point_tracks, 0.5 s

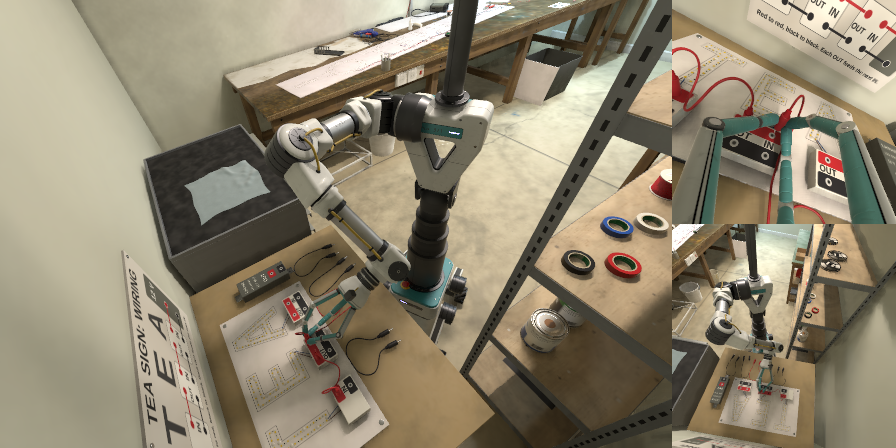R -73 294 804, -71 70 6, -49 -56 67, 7, tips 0 -14 199, 4 6 197, -5 6 197. Base. Camera 835, -11 -69 -72
0: (339.9, 303.8, 0.796)
1: (309.5, 339.1, 0.795)
2: (305.1, 331.0, 0.813)
3: (0.000, -0.014, 0.199)
4: (0.004, 0.006, 0.197)
5: (-0.005, 0.006, 0.197)
base: (0.000, 0.000, 0.000)

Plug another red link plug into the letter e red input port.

0: (340.4, 306.2, 0.806)
1: (309.8, 340.1, 0.806)
2: (306.6, 334.0, 0.820)
3: (0.000, 0.003, 0.193)
4: (-0.006, -0.006, 0.191)
5: (0.008, -0.004, 0.190)
